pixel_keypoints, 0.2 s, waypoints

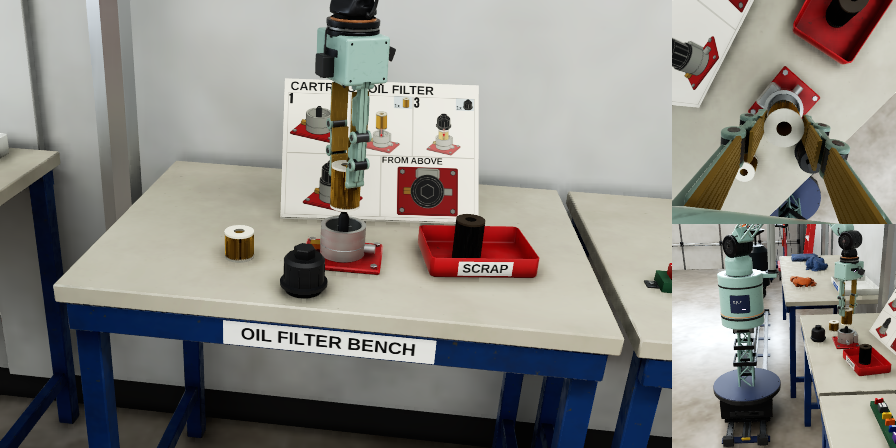R 19 -100 1341, -4 92 40, 44 37 -82, 53. Base. Camera 618, 4 -92 -40

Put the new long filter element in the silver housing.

R512327503502416500517433506 B500500500
